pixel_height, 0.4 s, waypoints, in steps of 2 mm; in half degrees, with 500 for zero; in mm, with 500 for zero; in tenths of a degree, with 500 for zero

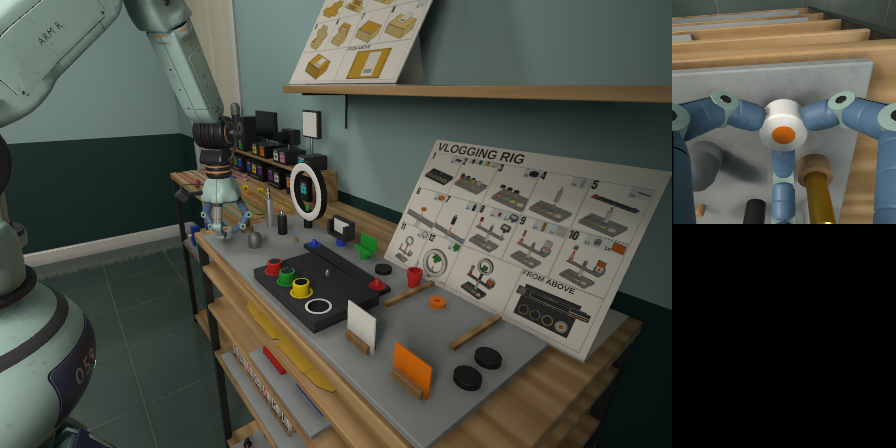R -276 347 839, 0 100 0, -5 0 100, 28, tips 0 -22 132, 19 11 132, -19 10 132. Base. Camera 1195, 0 35 94, 100 -1 0

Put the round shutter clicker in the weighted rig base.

R233217454501499500485t500511493i484491489m516491489 B500500500
